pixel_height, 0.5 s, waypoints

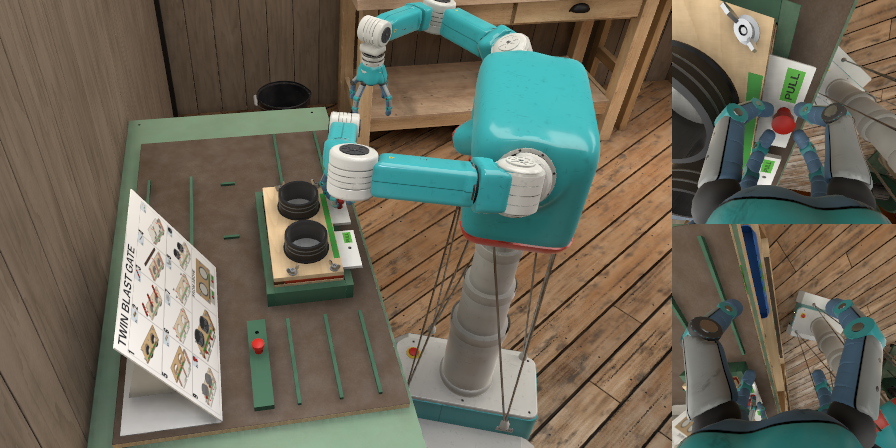R 115 938 1562, 0 100 0, 75 0 -66, 111, tips 0 -62 123, 62 0 123, 0 62 123, -62 0 123. L 32 1036 1263, -3 100 0, 36 1 93, 34, tips 0 24 123, 24 0 123, 0 -24 123, -24 0 123. Base. Camera 1135, 1 67 75, 100 -2 0

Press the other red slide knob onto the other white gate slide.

R369102197500500500501t500499500i500500500m500500500r499500501 L332192153500484499503t500501500i501500500m500499500r499500500 B500500500
